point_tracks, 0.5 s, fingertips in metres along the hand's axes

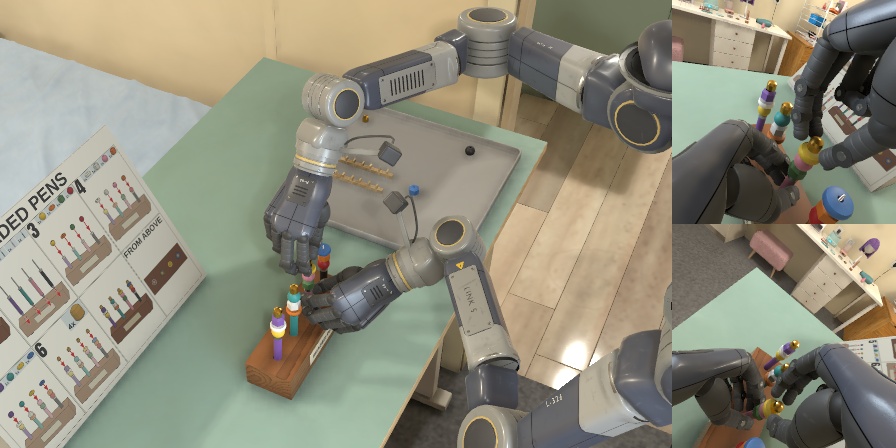R -42 52 1313, 0 71 70, -45 62 -64, 16, tips 15 31 124, 24 62 126, 6 62 125, -10 40 66, -22 39 59. L -37 106 1360, -69 11 72, 54 -59 60, 6, tips 15 -37 124, 21 -58 125, 4 -58 126, -12 -53 122, -27 -54 109. Base. Camera 1111, 0 -72 -70
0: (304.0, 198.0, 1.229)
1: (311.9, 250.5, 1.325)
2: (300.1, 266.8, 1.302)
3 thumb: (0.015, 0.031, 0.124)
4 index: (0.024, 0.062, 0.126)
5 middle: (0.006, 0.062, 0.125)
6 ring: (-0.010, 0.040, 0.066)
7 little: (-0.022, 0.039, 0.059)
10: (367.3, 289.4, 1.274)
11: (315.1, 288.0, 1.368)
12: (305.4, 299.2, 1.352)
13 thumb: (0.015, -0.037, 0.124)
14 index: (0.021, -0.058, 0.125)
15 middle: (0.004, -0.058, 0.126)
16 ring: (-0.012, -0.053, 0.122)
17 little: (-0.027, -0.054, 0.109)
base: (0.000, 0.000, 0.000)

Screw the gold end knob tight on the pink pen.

0: (303.8, 198.8, 1.230)
1: (309.6, 253.4, 1.322)
2: (302.3, 265.2, 1.305)
3 thumb: (0.015, 0.033, 0.124)
4 index: (0.024, 0.051, 0.126)
5 middle: (0.006, 0.059, 0.125)
10: (367.0, 289.7, 1.273)
11: (313.6, 289.5, 1.365)
12: (306.3, 298.0, 1.353)
13 thumb: (0.017, -0.049, 0.120)
14 index: (0.020, -0.049, 0.121)
15 middle: (0.004, -0.055, 0.124)
17 little: (-0.027, -0.055, 0.109)
